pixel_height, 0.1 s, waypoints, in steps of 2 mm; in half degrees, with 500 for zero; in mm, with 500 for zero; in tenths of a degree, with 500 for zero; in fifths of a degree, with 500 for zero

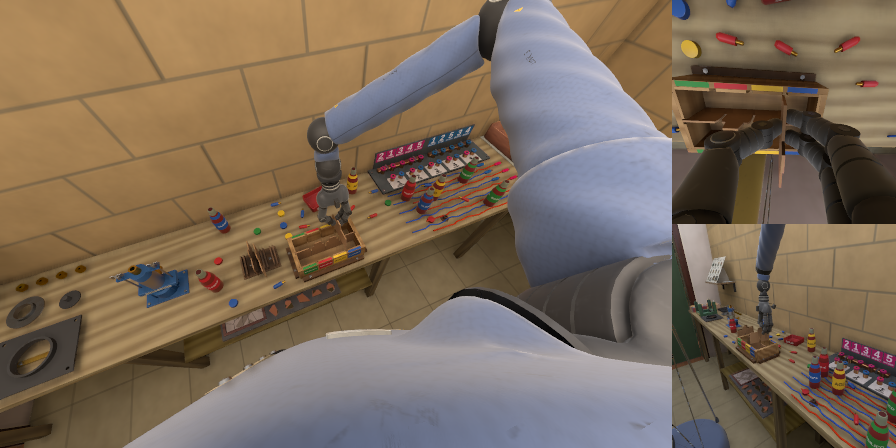R -2 757 504, 8 99 -8, 92 -5 39, 0, tips 0 -12 176, 15 9 178, -15 9 178. Base. Head -15 57. Camera 1725, 0 84 54, 100 0 0

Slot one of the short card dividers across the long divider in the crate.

R335220482t500512495i500491496m500490496 B500501500 E501500
